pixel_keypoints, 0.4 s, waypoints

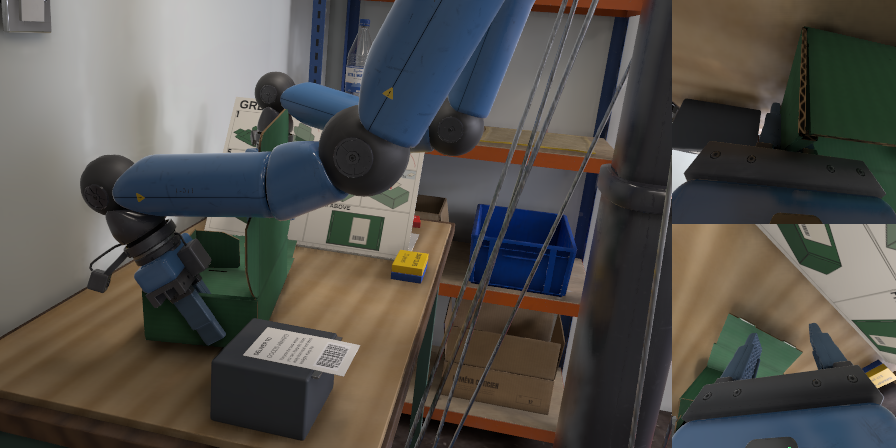R -121 -18 1235, -6 96 26, 80 -11 59, 68. L -159 136 866, 51 82 25, 10 -35 93, 13. Base. Camera 437, 7 -96 -28

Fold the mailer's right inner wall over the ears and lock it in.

R444415526424512523457500532 L326543499381647494376659505 B500500500
